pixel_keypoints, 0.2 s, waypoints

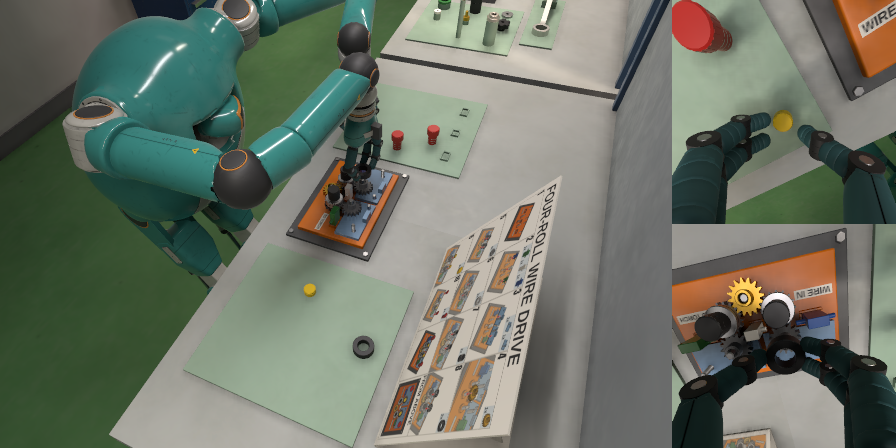R 57 -121 1021, 7 64 76, 54 -67 52, 31, tips 0 -24 145, 12 23 146, -12 24 146. L 52 -246 1185, 6 64 76, -86 42 -29, 26, tips 0 22 145, 12 -21 147, -12 -21 147. Base. Camera 786, -6 -65 -76

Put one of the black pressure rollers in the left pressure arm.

R523360513521432516529417508t500512496i500491498m500491497 L518305515513368515526361513t500500500i500500500m500500500 B500500500
